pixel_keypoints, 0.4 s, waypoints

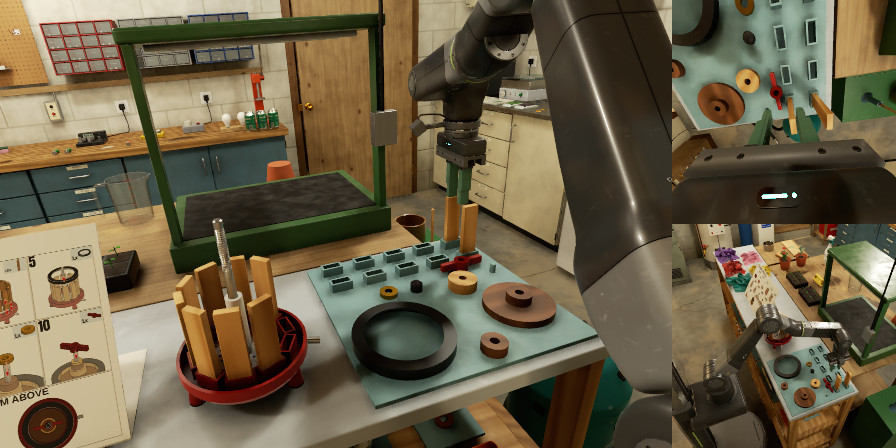R 249 -61 825, 7 91 40, -23 -38 89, 34. Base. Camera 471, -7 -91 -41

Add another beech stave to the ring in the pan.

R639364526642455526627443523 B500500500
